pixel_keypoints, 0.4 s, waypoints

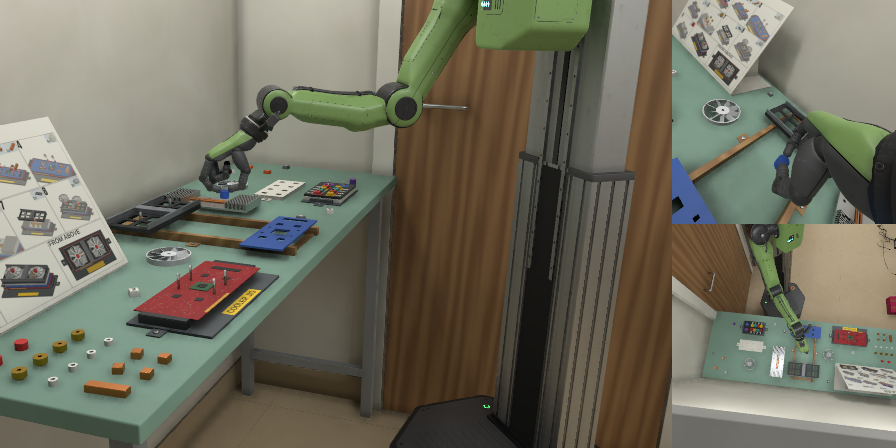R -237 -63 1500, -2 99 15, -100 -1 -9, 6, tips 18 32 107, 18 60 109, 6 44 63, -10 43 56. Base. Camera 454, 3 -96 -28

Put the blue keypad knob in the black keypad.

R388369501392453501383453501t501506497i501493497m500500500r500499501 B500500389
